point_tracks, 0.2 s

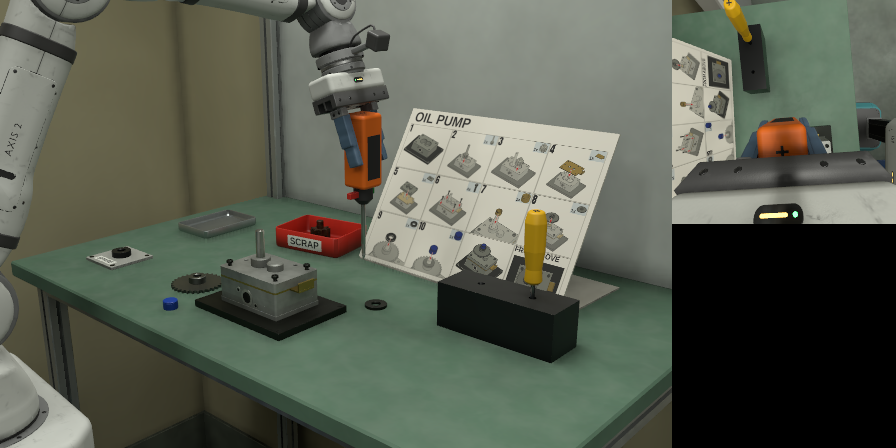R 45 -99 1154, 27 96 3, -70 22 -68, 42. Camera 491, -2 -96 -29
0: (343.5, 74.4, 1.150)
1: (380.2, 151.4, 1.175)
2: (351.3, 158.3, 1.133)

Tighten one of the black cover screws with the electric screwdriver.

0: (307.6, 73.3, 1.164)
1: (341.9, 150.1, 1.186)
2: (316.7, 155.7, 1.151)
